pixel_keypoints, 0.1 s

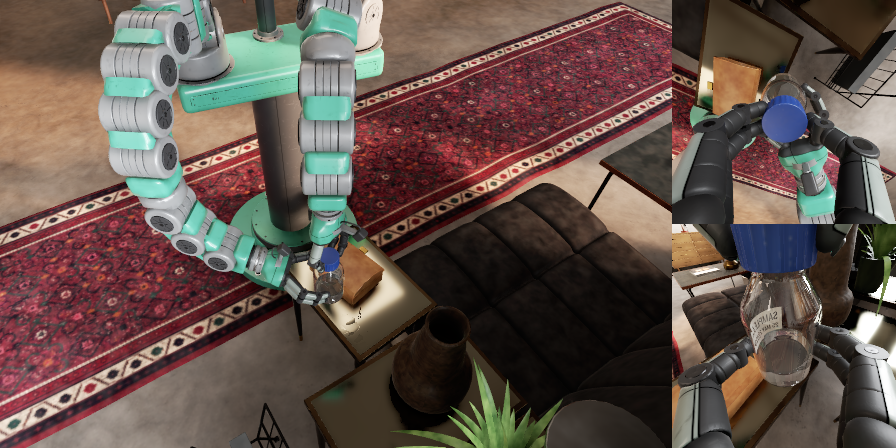R -24 131 1058, 94 33 13, -17 75 -64, 61, tips 0 -40 145, 12 38 147, -12 39 147. L -16 71 986, 0 66 75, -52 64 -56, 37, tips 0 29 145, 12 -25 146, -12 -26 146. Camera 1511, 0 -66 -75

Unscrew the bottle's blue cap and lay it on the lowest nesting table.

R439558501492566496486601505t500529493i500476495m500475495 L491492501488559503495537498t500473490i500522493m500523492
